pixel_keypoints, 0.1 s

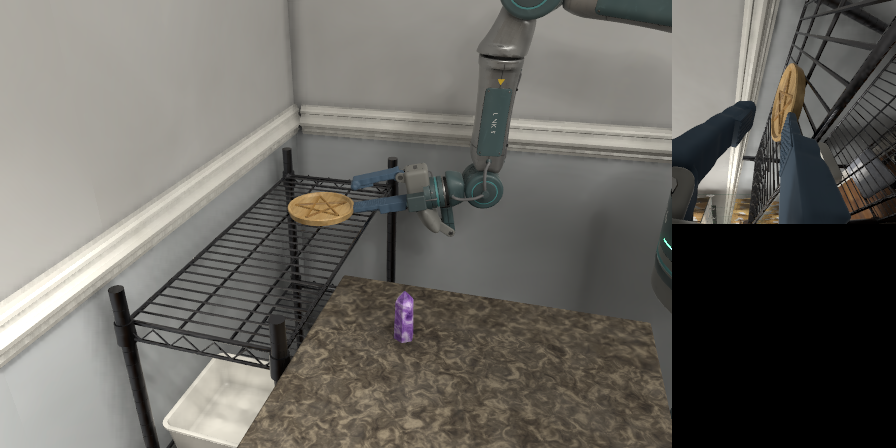R 47 -41 1204, -97 15 17, 21 88 42, 36. Camera 526, -3 -89 -45

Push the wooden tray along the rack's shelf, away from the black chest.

R578454500517450500522486500
